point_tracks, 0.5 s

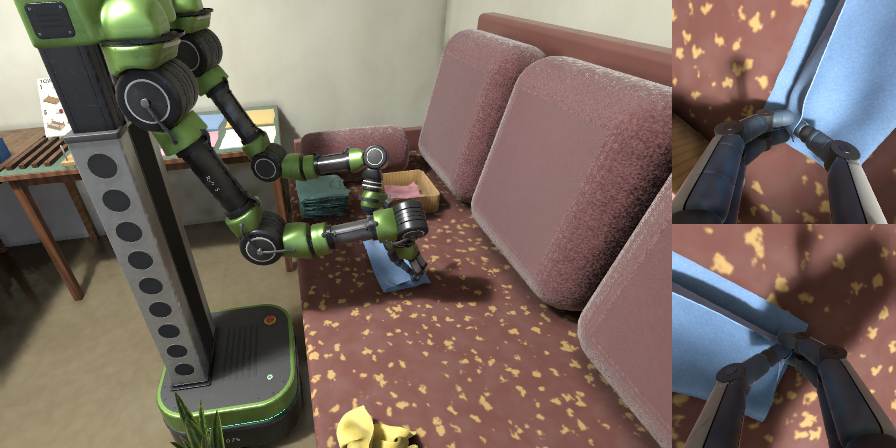R 215 137 1098, 42 71 57, 68 18 -71, 0, tips 0 -2 143, 12 1 146, -12 2 147. L 166 17 1290, 43 79 43, -77 57 -28, 0, tips 0 12 146, 12 2 139, -12 0 140. Base. Camera 1454, -5 -84 -55
0: (399.3, 243.4, 1.030)
1: (410.5, 272.2, 1.105)
2: (416.5, 274.2, 1.091)
3: (0.000, -0.002, 0.143)
4: (0.012, 0.001, 0.146)
5: (-0.012, 0.002, 0.147)
10: (371.9, 197.5, 1.238)
11: (384.3, 230.0, 1.287)
12: (388.9, 226.4, 1.292)
13: (0.000, 0.012, 0.146)
14: (0.012, 0.002, 0.139)
15: (-0.012, 0.000, 0.140)
base: (0.000, 0.000, 0.000)

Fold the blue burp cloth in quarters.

0: (402.9, 243.4, 1.033)
1: (413.8, 272.2, 1.108)
2: (419.8, 274.1, 1.094)
3: (0.000, 0.020, 0.130)
4: (0.012, -0.017, 0.135)
5: (-0.012, -0.018, 0.135)
10: (372.7, 198.0, 1.239)
11: (385.0, 230.4, 1.288)
12: (389.6, 226.9, 1.294)
13: (0.000, 0.009, 0.145)
14: (0.012, 0.004, 0.138)
15: (-0.012, 0.002, 0.139)
